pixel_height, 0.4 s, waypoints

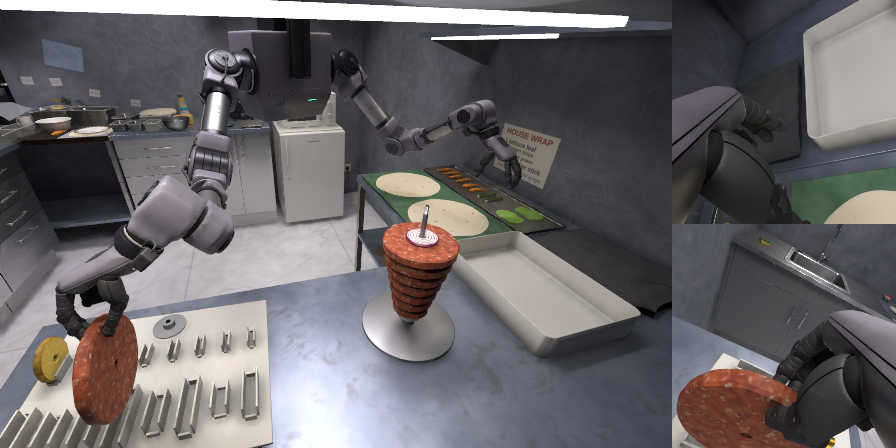R -358 377 331, -11 97 -22, -97 -15 -18, 14, tips 14 32 124, 22 61 125, 5 61 125, -11 40 59, -27 37 54. L 525 383 971, 0 100 0, -63 0 78, 96, tips 15 12 123, 26 -105 124, 5 -106 125, -16 -106 122, -40 -102 103. Base. Camera 590, 0 50 87, 100 -1 0

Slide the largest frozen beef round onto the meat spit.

R135315245498500465486t505533485i499484494m500484492r500502497l500501497 L493179207 B500500500
